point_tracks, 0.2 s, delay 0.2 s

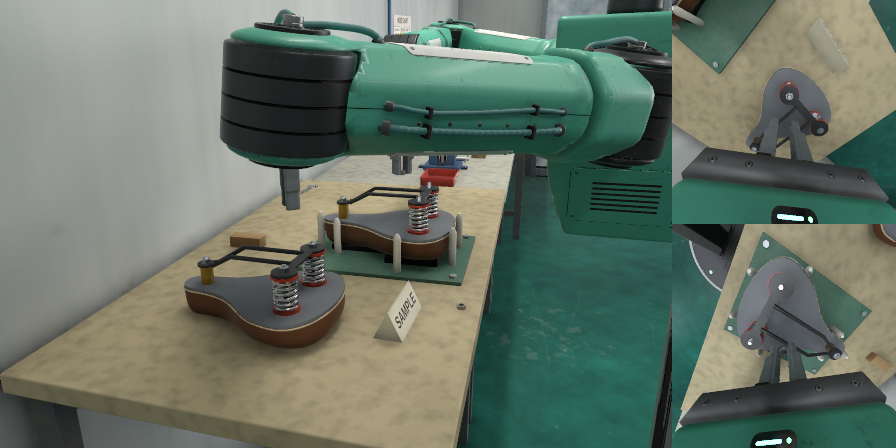R 126 -108 1106, 3 95 32, -92 15 -35, 12. L -68 -37 860, 3 95 31, 29 29 -91, 17. Base. Camera 414, -3 -95 -31
0: (401.1, 103.3, 1.068)
1: (408.2, 165.7, 1.112)
2: (393.5, 167.6, 1.100)
10: (284.9, 117.5, 0.823)
11: (292.4, 201.6, 0.843)
12: (287.0, 195.4, 0.877)
base: (0.000, 0.000, 0.000)

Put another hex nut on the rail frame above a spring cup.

0: (416.5, 106.9, 0.999)
1: (420.0, 173.6, 1.042)
2: (411.9, 175.4, 1.030)
10: (285.0, 117.6, 0.823)
11: (292.5, 201.8, 0.843)
12: (287.1, 195.6, 0.877)
